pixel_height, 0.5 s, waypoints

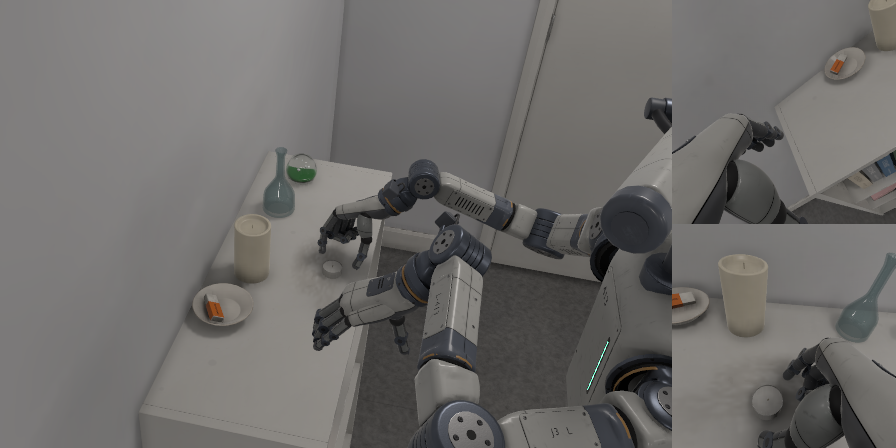R 87 950 1144, -24 89 -40, -86 0 52, 40, tips 15 8 125, 15 84 125, 7 43 74, -10 40 66, -21 39 60. L 106 793 770, 0 100 0, 98 0 -19, 96, tips 15 12 123, 21 -106 124, 4 -106 125, -13 -107 122, -28 -104 102. Camera 987, 5 61 79, 100 -8 0

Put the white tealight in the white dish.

R334266017500500500493t501502499i501500500m500500501r500500501l500500501 L363338194
